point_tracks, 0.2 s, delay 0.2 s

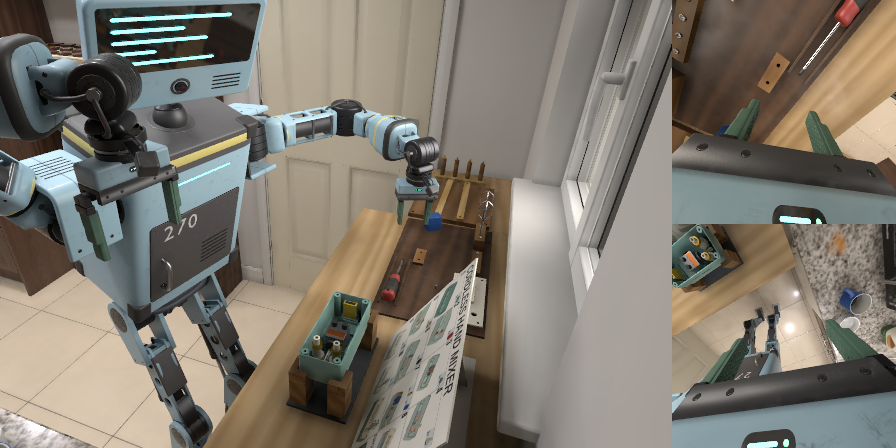R -284 12 655, -1 87 50, -55 41 -73, 110. L 221 -13 1297, -2 87 50, -100 1 -6, 65. Base. Camera 760, 2 -87 -50
0: (121.2, 153.4, 0.595)
1: (175.7, 213.6, 0.702)
2: (97.8, 251.7, 0.608)
10: (416.7, 180.6, 1.237)
11: (397.2, 218.7, 1.294)
12: (426.4, 218.5, 1.300)
base: (0.000, 0.000, 0.000)

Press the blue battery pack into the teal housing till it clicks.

0: (121.3, 153.8, 0.595)
1: (175.8, 214.0, 0.702)
2: (97.8, 252.1, 0.608)
10: (428.2, 173.0, 1.333)
11: (409.9, 209.5, 1.387)
12: (436.2, 208.0, 1.400)
